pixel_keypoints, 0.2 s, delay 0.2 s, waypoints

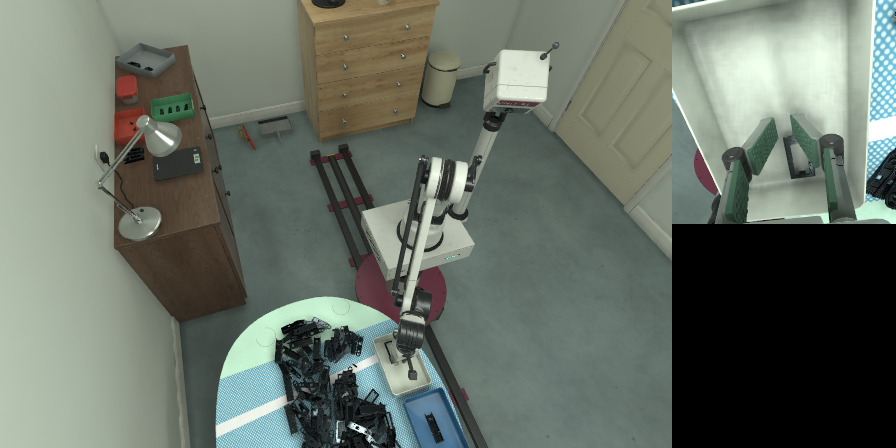R 222 475 1412, 0 59 81, -95 24 -18, 16. Base. Camera 2151, 0 -59 -81

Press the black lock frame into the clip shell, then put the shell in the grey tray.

R559663515564678516545687512
